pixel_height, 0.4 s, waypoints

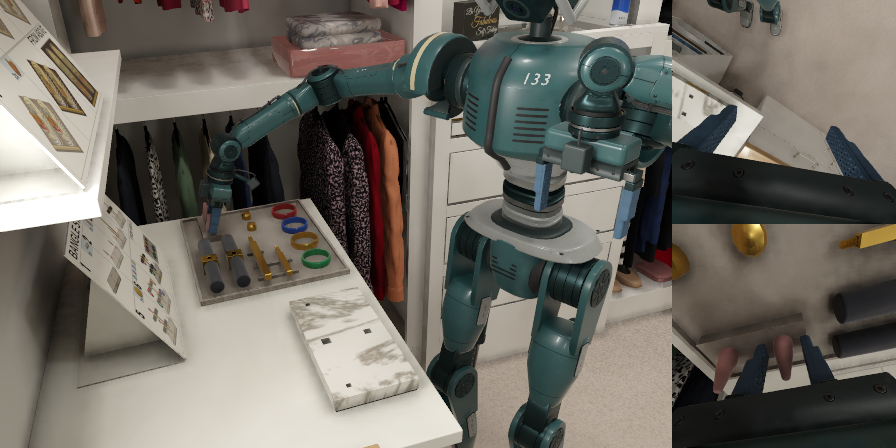R -346 669 1325, -28 95 -10, 33 -1 -94, 40. L 330 375 736, 0 100 0, 64 0 -76, 110. Base. Camera 710, -2 46 89, 100 4 0

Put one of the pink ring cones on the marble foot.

R211224039500500500500 L578214335
